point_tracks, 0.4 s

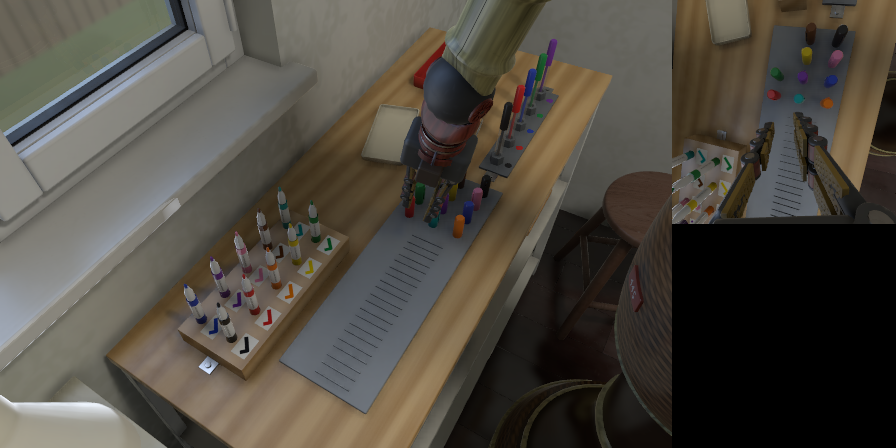R 138 -37 879, -2 44 90, 93 35 -15, 27. Camera 755, -6 -65 -76
0: (433.1, 160.7, 0.771)
1: (405.8, 195.7, 0.883)
2: (433.3, 205.6, 0.876)

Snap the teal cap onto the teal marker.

0: (441.0, 139.5, 0.809)
1: (420.6, 186.5, 0.913)
2: (446.6, 196.6, 0.896)
